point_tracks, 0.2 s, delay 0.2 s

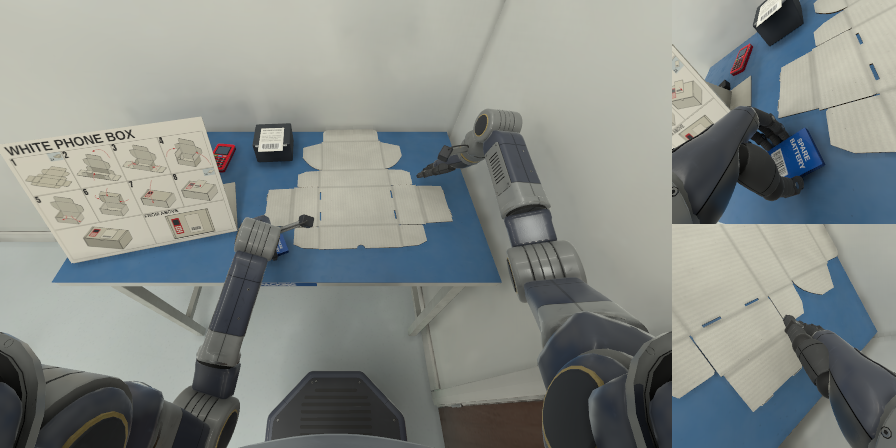R 302 -87 767, 14 79 59, -37 -51 78, 29, tips 55 104 74, 26 141 100, 4 153 102, -17 145 97, -40 123 85. L -175 56 724, 0 57 82, 42 74 -52, 53, tips 15 -11 125, 21 -79 125, 4 -80 125, -12 -78 122, -28 -78 109. Base. Head 0 55. Camera 1444, 0 -57 -82
0: (447.0, 151.2, 0.697)
1: (448.8, 195.6, 0.749)
2: (437.1, 188.3, 0.786)
3: (0.055, 0.104, 0.074)
4: (0.026, 0.141, 0.100)
5: (0.004, 0.153, 0.102)
6: (-0.017, 0.145, 0.097)
7: (-0.040, 0.123, 0.085)
10: (258.7, 217.6, 0.626)
11: (273.1, 255.5, 0.705)
12: (265.0, 233.7, 0.743)
13: (0.015, -0.011, 0.125)
14: (0.021, -0.079, 0.125)
15: (0.004, -0.080, 0.125)
16: (-0.012, -0.078, 0.122)
17: (-0.028, -0.078, 0.109)
base: (0.000, 0.000, 0.000)
head: (-0.001, 0.959)

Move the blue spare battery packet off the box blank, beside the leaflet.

0: (447.0, 151.2, 0.696)
1: (448.8, 195.6, 0.748)
2: (437.1, 188.3, 0.786)
3: (0.056, 0.104, 0.074)
4: (0.026, 0.144, 0.097)
7: (-0.040, 0.122, 0.086)
10: (258.7, 217.0, 0.624)
11: (272.2, 252.3, 0.708)
12: (266.0, 235.9, 0.736)
13: (0.018, -0.055, 0.111)
14: (0.020, -0.055, 0.120)
15: (0.004, -0.065, 0.122)
16: (-0.012, -0.073, 0.121)
17: (-0.028, -0.074, 0.109)
